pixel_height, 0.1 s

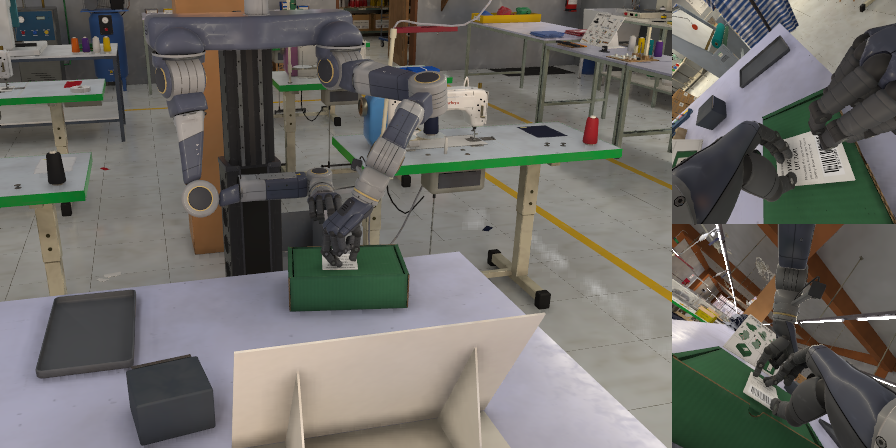R -3 617 1520, 8 64 -76, 6 -77 -64, 26, tips 15 26 125, 24 67 125, 6 67 125, -10 41 66, -21 39 60. L 19 636 1430, 12 99 4, 92 -13 37, 19, tips 15 -29 124, 24 -63 125, 6 -64 125, -10 -40 66, -21 -39 60. Base. Camera 732, 0 36 93, 100 0 0

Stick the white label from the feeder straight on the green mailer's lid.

R325230124500495500500t500500500i500500500m500500500r500500500l500500500 L345259090501500499504t500500500i501494502m500498501r499500500l501500500 B500500500
